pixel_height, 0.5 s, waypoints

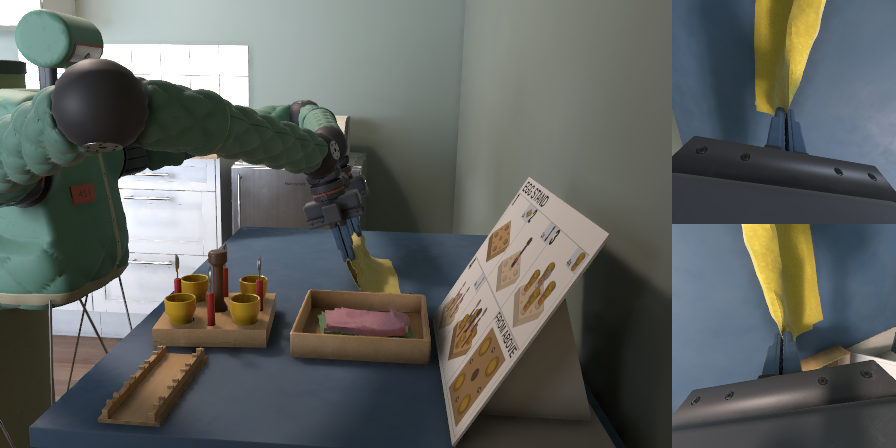R 30 340 1241, 31 95 -4, 94 -32 -10, 2. L 51 340 1441, 32 95 -3, -94 32 10, 2. Base. Camera 419, 0 22 98, 100 -2 0

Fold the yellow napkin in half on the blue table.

R328266052499500488498 L338242052499500489498 B500500500
